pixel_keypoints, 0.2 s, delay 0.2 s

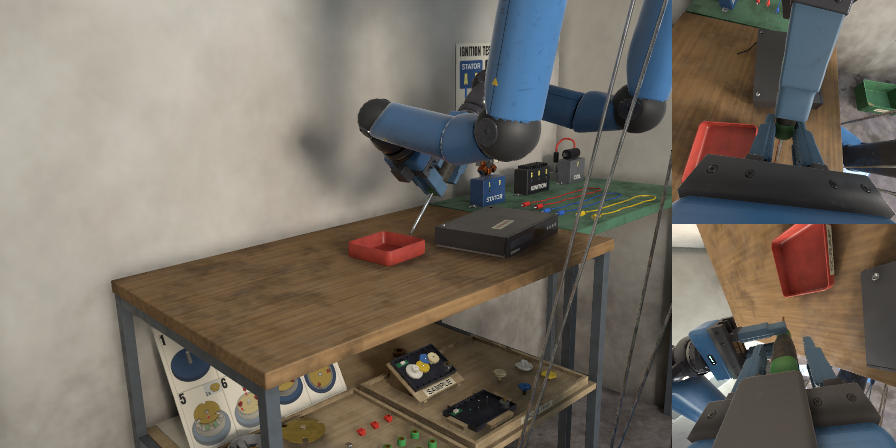R 232 -115 1389, -48 85 -22, 61 50 61, 54. L 207 -77 1376, 58 56 60, 63 16 -76, 26. Base. Camera 427, -4 -97 -24

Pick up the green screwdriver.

R628359498600421507607433489 L567392500599445507593443493 B500500500
